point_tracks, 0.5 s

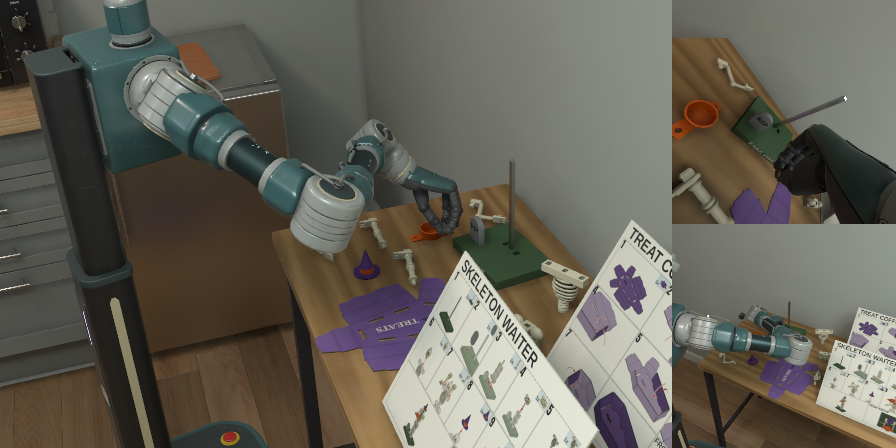R 204 6 1861, 23 94 25, 94 -27 18, 0, tips 15 43 124, 21 52 126, 4 50 125, -13 51 122, -28 53 109. Base. Camera 1903, -8 -85 -51
0: (428.4, 166.3, 1.831)
1: (436.2, 227.4, 1.859)
2: (445.8, 224.5, 1.863)
3: (0.015, 0.043, 0.124)
4: (0.021, 0.052, 0.126)
5: (0.004, 0.050, 0.125)
6: (-0.013, 0.051, 0.122)
7: (-0.028, 0.053, 0.109)
base: (0.000, 0.000, 0.000)

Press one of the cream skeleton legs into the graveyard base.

0: (413.8, 167.6, 1.848)
1: (413.3, 227.3, 1.890)
2: (433.5, 221.7, 1.897)
3: (0.015, 0.027, 0.125)
4: (0.022, 0.068, 0.126)
5: (0.004, 0.067, 0.126)
6: (-0.013, 0.066, 0.122)
7: (-0.028, 0.067, 0.109)
